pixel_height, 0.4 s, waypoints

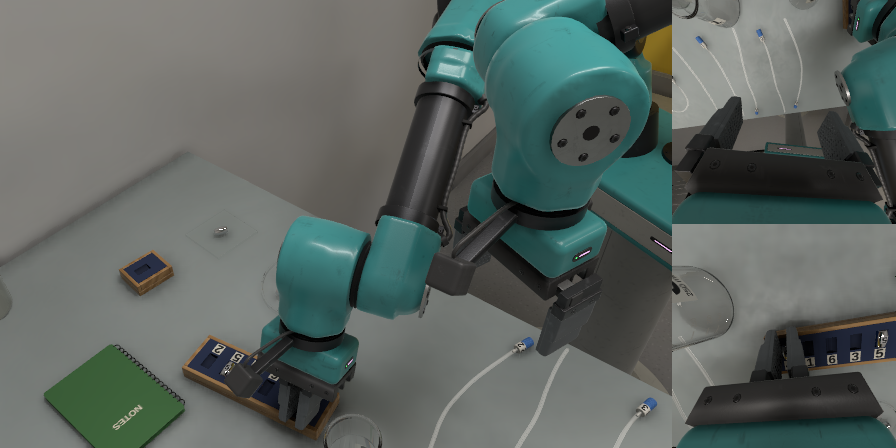R -48 626 394, -15 95 -28, -88 0 48, 10. L 148 404 364, 0 100 0, -52 0 85, 94. Camera 664, -1 66 75, 100 1 0

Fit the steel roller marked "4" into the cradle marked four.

R299408036506500496490 L512292260
